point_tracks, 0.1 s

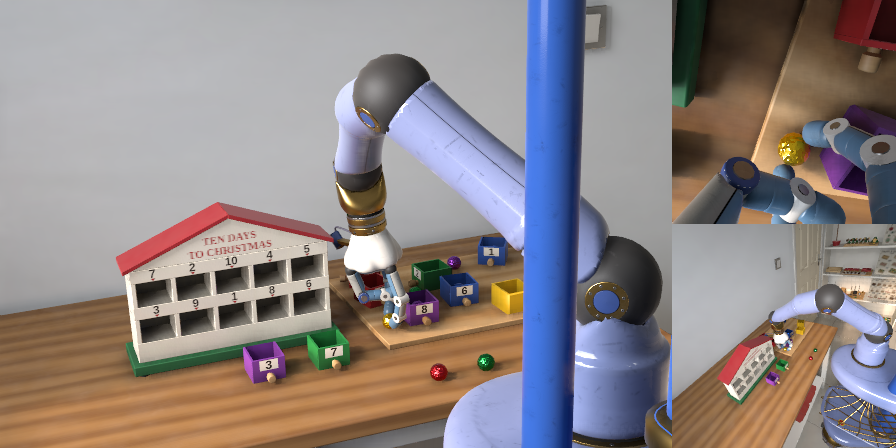R 76 146 1596, 17 93 33, 97 -21 8, 36, tips 0 29 102, 21 12 147, -21 12 147. Base. Camera 683, -5 -95 -32
0: (370.4, 245.4, 1.557)
1: (365.5, 318.5, 1.594)
2: (399.5, 310.9, 1.599)
3: (0.000, 0.029, 0.102)
4: (0.021, 0.012, 0.147)
5: (-0.021, 0.012, 0.147)
base: (0.000, 0.000, 0.000)

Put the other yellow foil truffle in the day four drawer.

0: (370.4, 245.2, 1.557)
1: (365.8, 318.3, 1.594)
2: (399.2, 310.8, 1.599)
4: (0.020, 0.012, 0.147)
5: (-0.020, 0.012, 0.147)
